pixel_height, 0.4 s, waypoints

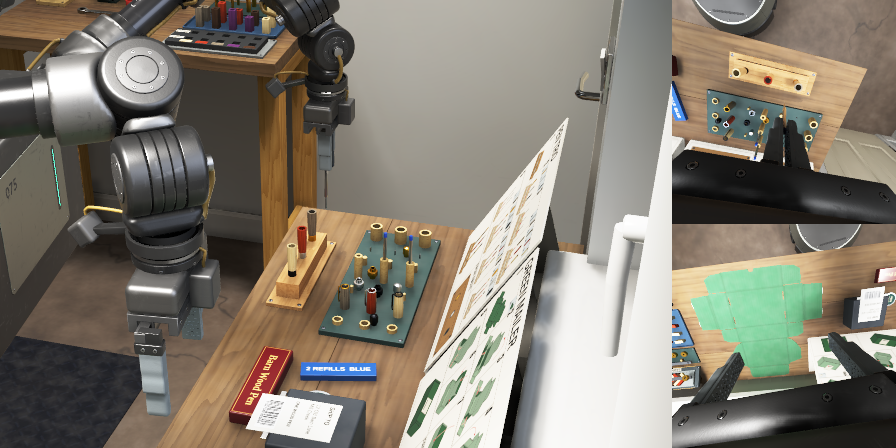R -151 639 836, 0 100 0, 14 0 99, 110. L -11 815 1622, 1 100 -1, 26 0 97, 5. Base. Camera 1022, 0 50 87, 100 -1 0

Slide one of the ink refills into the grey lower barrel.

R176362383 L311158197500500501496 B500500500
